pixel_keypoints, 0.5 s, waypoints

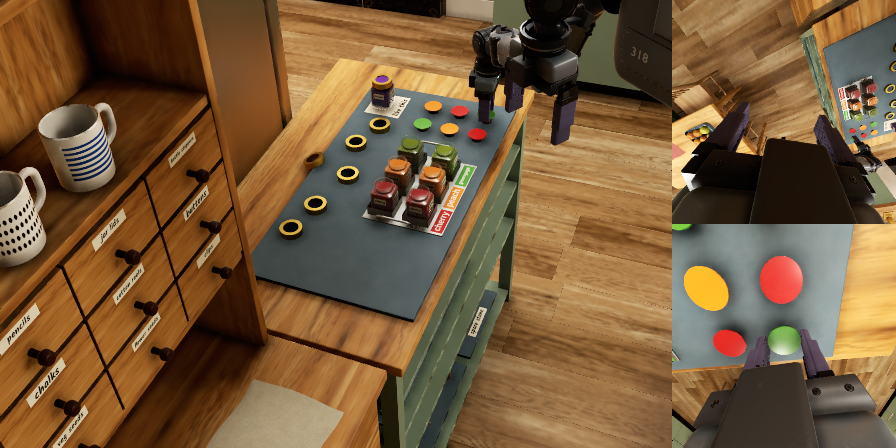R 397 -297 2191, 9 74 67, 33 -66 68, 45. L 303 -160 1253, 8 74 67, -51 -55 66, 94. Base. Camera 1333, -8 -74 -67

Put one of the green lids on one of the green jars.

R617291421614363425619343423 L705237500 B500500500
